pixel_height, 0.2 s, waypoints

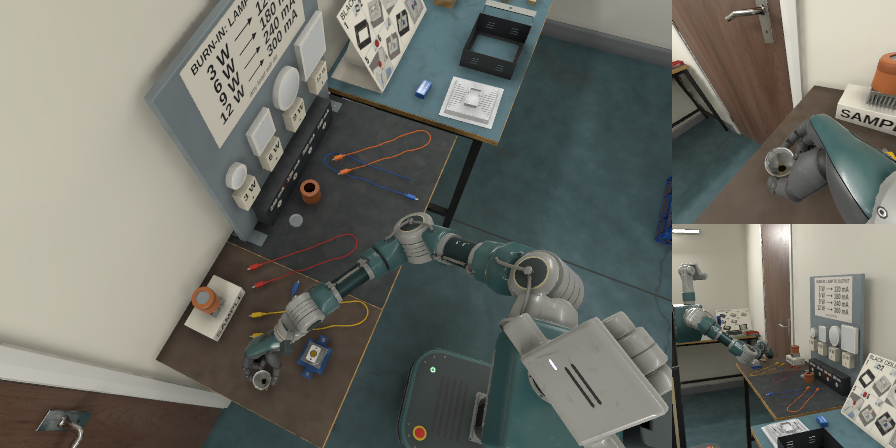R -262 1142 110, -9 71 -70, -99 1 14, 26, tips 15 17 124, 15 72 125, 7 44 72, -10 40 64, -21 39 58. Base. Camera 1185, -6 91 42, 100 7 0

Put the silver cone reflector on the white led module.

R260376065500502500485t501512498i502488498m500500497r500500497l500500498 B500500500
